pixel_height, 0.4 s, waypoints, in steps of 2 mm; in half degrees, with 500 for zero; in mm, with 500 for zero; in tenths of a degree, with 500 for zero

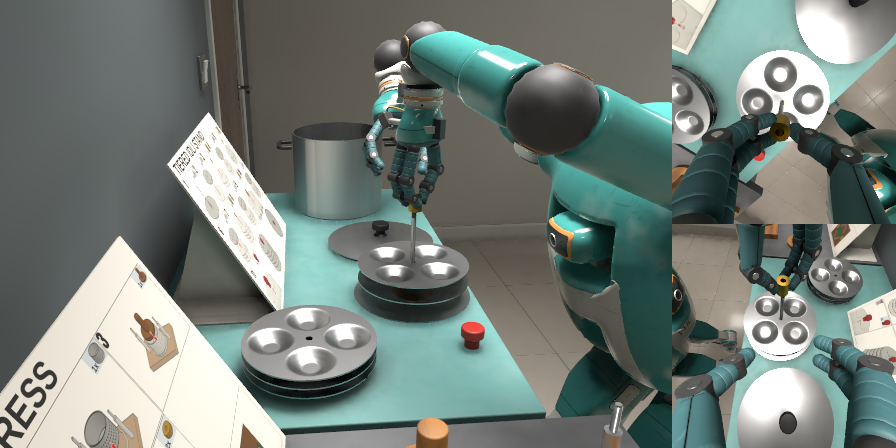R 112 279 1006, 2 75 -66, -99 -9 -13, 64, tips 0 -41 146, 12 40 147, -12 40 147. L 128 297 883, -2 100 0, 74 1 68, 10, tips 0 12 145, 12 -16 146, -12 -14 146. Base. Camera 1356, -1 36 93, 100 2 0

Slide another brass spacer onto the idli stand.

R399165538500500500499t500500500i500500500m500500500 L416202524500500500490t500489495i500510496m500510496 B500500500
